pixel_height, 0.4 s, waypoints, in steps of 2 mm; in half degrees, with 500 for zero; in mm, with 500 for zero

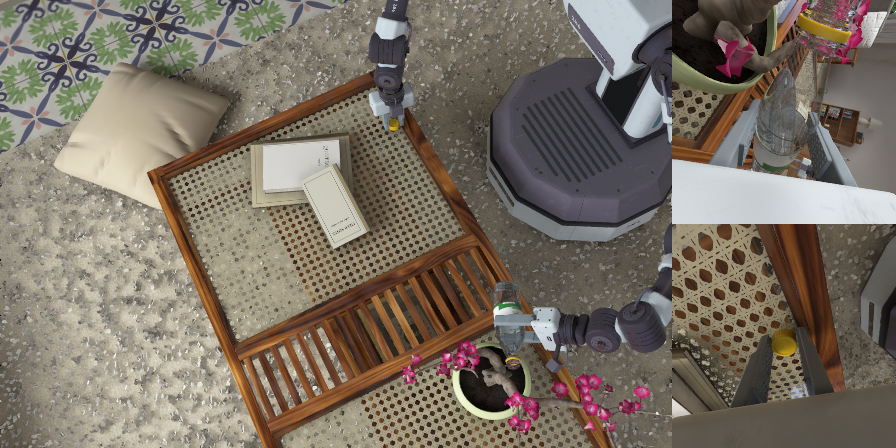R 14 1844 1081, 3 99 -11, 96 0 30, 30. L 237 1706 469, -87 47 17, -40 -86 31, 54. Camera 2193, -7 92 39, 100 8 0

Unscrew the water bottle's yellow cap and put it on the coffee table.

R393124174500500500470 L501326245506500500496
